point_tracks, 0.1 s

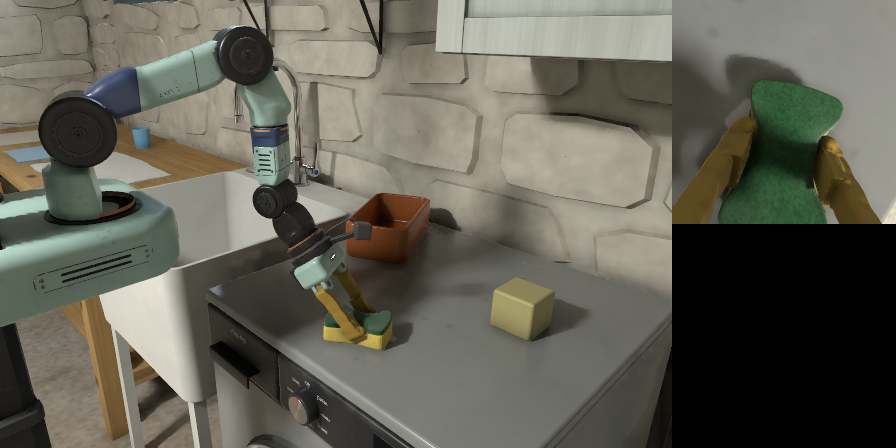R 35 146 800, 55 83 11, -33 34 -88, 41. Camera 447, -1 -93 -36
0: (313.8, 254.2, 0.786)
1: (363.4, 309.2, 0.827)
2: (351.8, 329.4, 0.773)

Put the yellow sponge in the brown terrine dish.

0: (330.3, 244.5, 0.821)
1: (376.6, 297.9, 0.862)
2: (366.8, 316.1, 0.809)
